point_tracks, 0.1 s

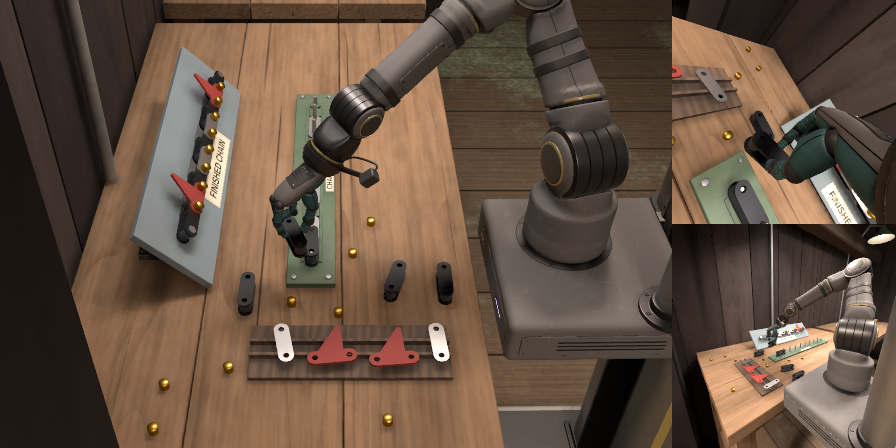R -66 9 1297, -1 74 67, -93 24 -28, 10, tips 13 23 104, 13 54 105, 5 38 53. Base. Camera 984, 0 -74 -67
0: (291.2, 168.4, 1.217)
1: (301.7, 226.4, 1.301)
2: (283.8, 230.9, 1.293)
3: (0.013, 0.023, 0.104)
4: (0.013, 0.054, 0.105)
5: (0.005, 0.038, 0.053)
base: (0.000, 0.000, 0.000)

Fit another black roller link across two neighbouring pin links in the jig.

0: (300.4, 144.9, 1.270)
1: (307.8, 203.1, 1.353)
2: (295.7, 204.8, 1.350)
3: (0.014, 0.036, 0.100)
4: (0.015, 0.041, 0.101)
